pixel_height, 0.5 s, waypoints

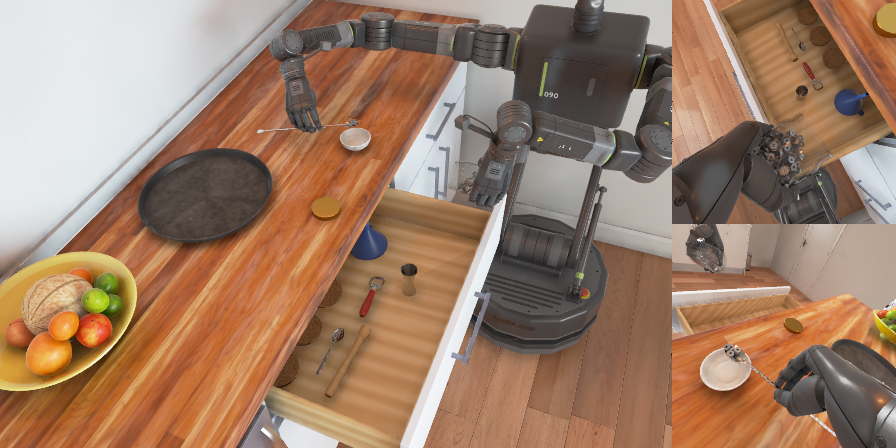R -135 943 1297, 24 97 -1, 2 -1 -100, 0, tips 15 40 124, 21 55 125, 4 53 125, -13 50 122, -28 51 110. L 258 953 1040, 3 75 66, 32 -63 71, 51, tips 14 -16 123, 21 -86 124, 4 -78 127, -13 -83 121, -30 -87 110. Camera 1254, -6 71 70, 100 9 0

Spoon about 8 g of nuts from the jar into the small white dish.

R313123309500499500500t501517493i499489496m501497499r501498499l500500500 L478180303499500501486t506450482i499525498m501523493r501506500l504499499
